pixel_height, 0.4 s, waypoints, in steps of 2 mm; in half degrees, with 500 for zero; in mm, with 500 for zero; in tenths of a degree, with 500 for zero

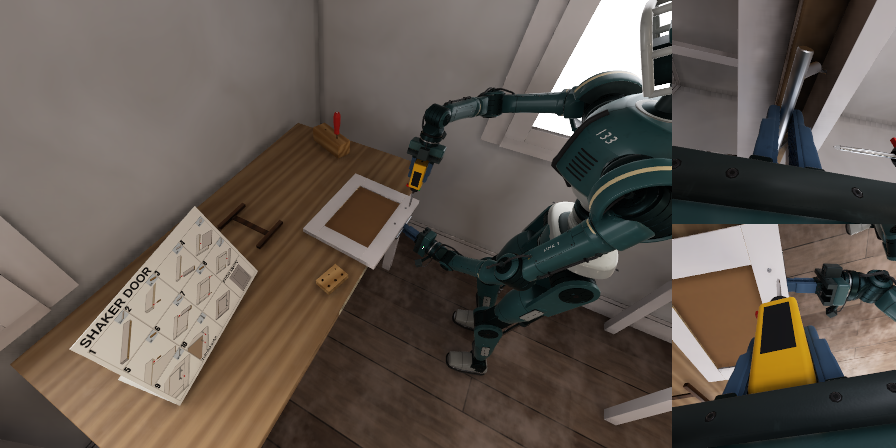R 297 714 845, -11 98 -19, 87 1 -49, 42. L 289 948 809, -70 -3 71, 3 -100 -2, 11. Base. Camera 1719, 2 75 66, 100 -2 0

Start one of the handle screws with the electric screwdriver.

R417175503500499500490 L404227385500500500490 B501500500
